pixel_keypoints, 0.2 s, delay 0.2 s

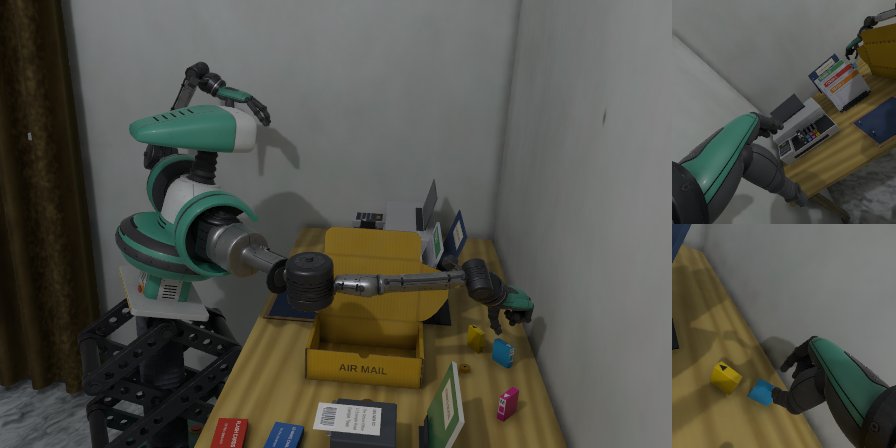R 378 226 1370, 10 83 54, 84 -37 41, 15, tips 15 26 124, 15 68 125, 7 43 74, -10 40 66, -21 39 59. L -268 -295 1867, 27 92 27, -95 21 24, 96, tips 15 12 123, 21 -106 124, 4 -106 125, -13 -107 122, -28 -104 102. Base. Camera 1534, 3 -94 -33

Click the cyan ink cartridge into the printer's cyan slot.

R669612514659679512673667514t500500500i500500500m500500500r500500500l500500500 L399296500 B500500500
